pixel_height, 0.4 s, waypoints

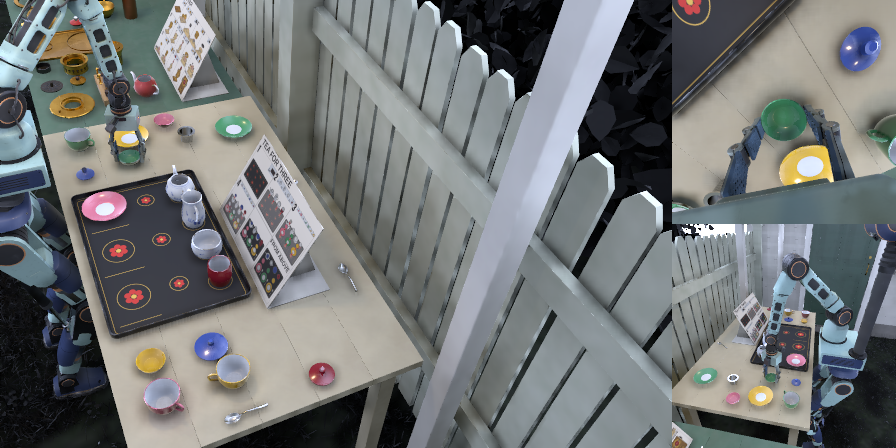R -567 1407 1680, 0 100 0, -100 0 -7, 69. Base. Camera 1443, 6 70 71, 100 -9 0

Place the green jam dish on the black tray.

R138172075501552500494 B500500500
